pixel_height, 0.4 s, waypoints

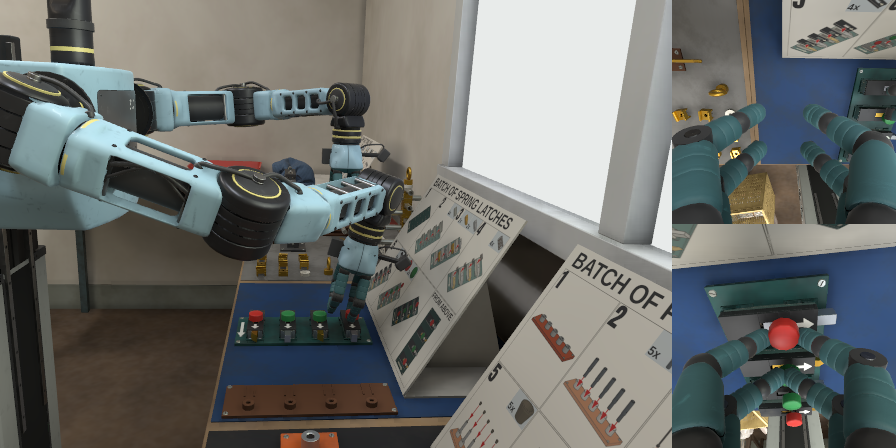R 26 369 884, -24 97 0, 2 0 -100, 18, tips 18 -17 131, 19 17 131, -19 6 127, -19 -6 126. L 26 229 1093, 0 100 -1, 10 -1 -99, 30, tips 19 23 131, 19 -23 131, -19 -23 131, -19 23 131. Base. Camera 419, 1 24 97, 100 -4 0

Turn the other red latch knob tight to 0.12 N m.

R346306049500627501485t500516494i500478490m500490495r500510495 L343207189500500500501t500501500i500500500m500500500 B500500500
